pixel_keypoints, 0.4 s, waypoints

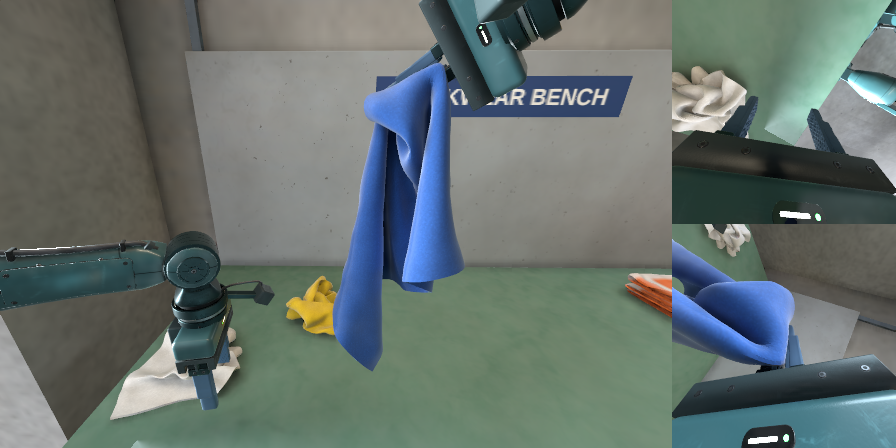R 70 -152 317, -65 23 73, -60 -75 -29, 5. L -189 241 416, -1 94 35, 16 34 -93, 70. Base. Head 0 20. Camera 1325, 0 -94 -34

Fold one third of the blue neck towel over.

R666193500562322497553301502 L368633500 B501452500 E500501
